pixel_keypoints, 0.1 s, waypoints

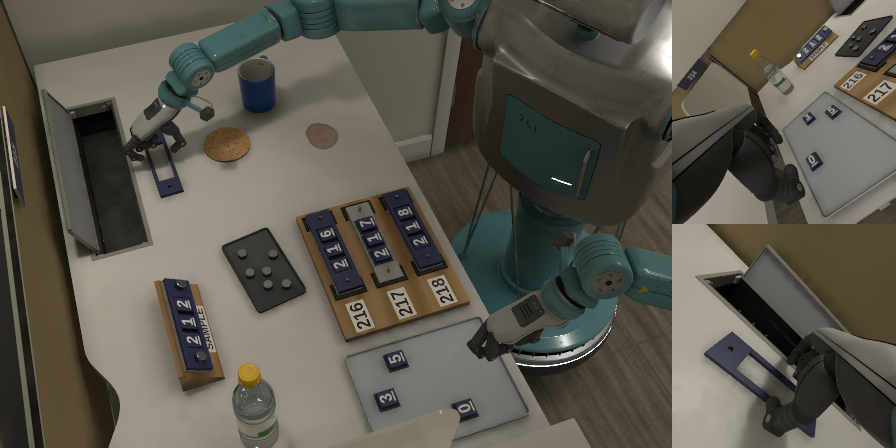R -368 -141 1638, 0 62 79, -93 28 -22, 35, tips 15 12 112, 15 82 112, 6 44 74. L 253 192 1207, 0 62 79, 95 -25 20, 22, tips 16 -21 107, 16 -73 108, 7 -44 74. Base. Camera 1228, 0 -62 -79

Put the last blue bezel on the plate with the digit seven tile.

R314341505339397505310409505t501499500i500500501m500500500 L678624500678679500651693500t500500500i500501500m500500499 B500500501
